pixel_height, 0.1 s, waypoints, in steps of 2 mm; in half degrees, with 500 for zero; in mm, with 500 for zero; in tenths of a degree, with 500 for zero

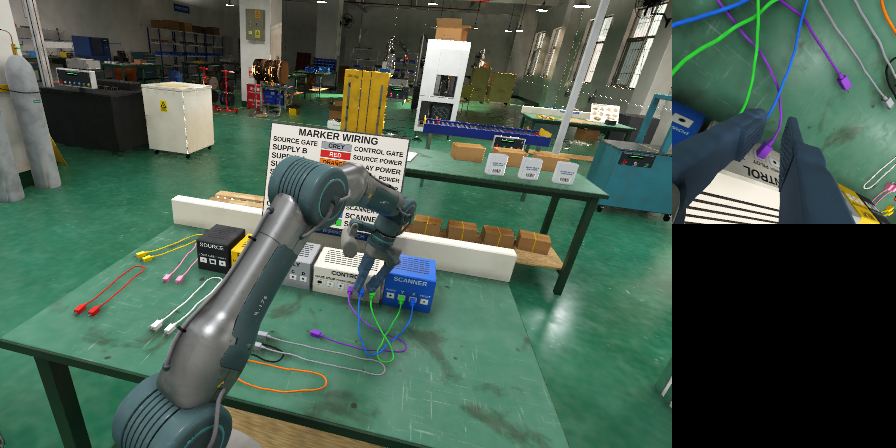R 113 579 869, -28 96 -5, -94 -28 -19, 21. Base. Camera 1481, 3 41 91, 100 -8 0

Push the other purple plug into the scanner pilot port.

R344292452499437500500 B500500500
